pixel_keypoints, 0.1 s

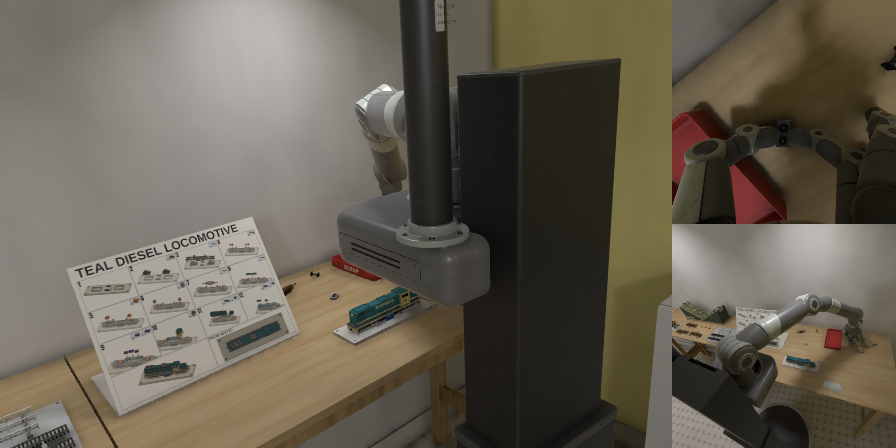R 186 87 1677, 9 89 45, 100 -9 -3, 9, tips 0 -18 158, 30 110 168, 0 15 160, -30 115 165. Base. Camera 596, -9 -95 -29

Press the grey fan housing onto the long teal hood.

R555481485552533485559531486t500506497i500493505m500491495r500492505 B500500500
